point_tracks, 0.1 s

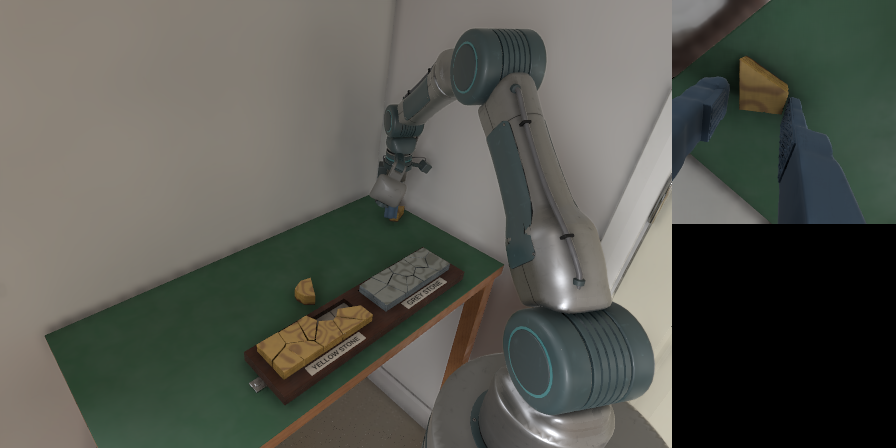R 142 -30 1166, -5 83 56, -13 55 -83, 49. Base. Camera 643, 5 -83 -55
0: (395.7, 169.9, 1.100)
1: (390.2, 204.6, 1.195)
2: (389.4, 218.6, 1.137)
base: (0.000, 0.000, 0.000)

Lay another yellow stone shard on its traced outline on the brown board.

0: (395.4, 171.6, 1.104)
1: (389.9, 206.0, 1.199)
2: (389.1, 220.0, 1.142)
